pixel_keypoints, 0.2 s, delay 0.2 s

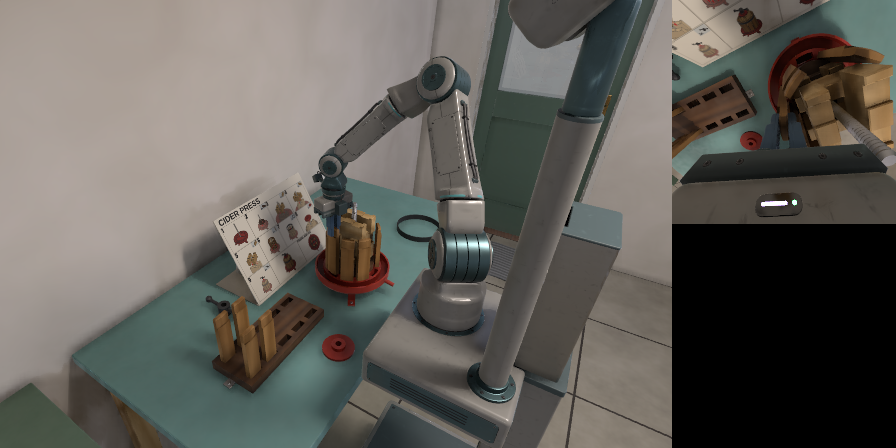R -8 21 1225, -1 85 52, 77 -33 54, 11. Base. Camera 894, 1 -85 -53

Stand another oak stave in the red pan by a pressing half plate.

R498459504495512506499508501 B500500500
